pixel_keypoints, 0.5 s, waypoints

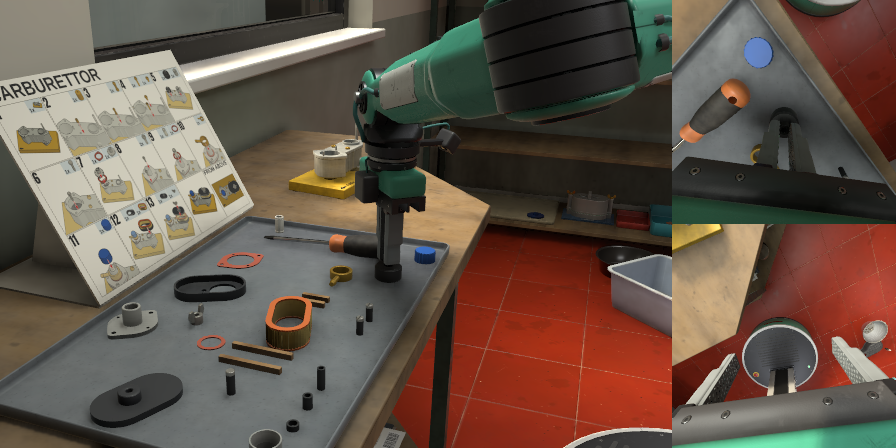R 335 -329 1326, -1 94 34, 60 -27 75, 110. L 71 38 947, -1 94 34, 34 32 -89, 12. Base. Camera 404, 1 -94 -34

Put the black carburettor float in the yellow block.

R682141500661242500690233500 L552347499553481505546474494 B500499500
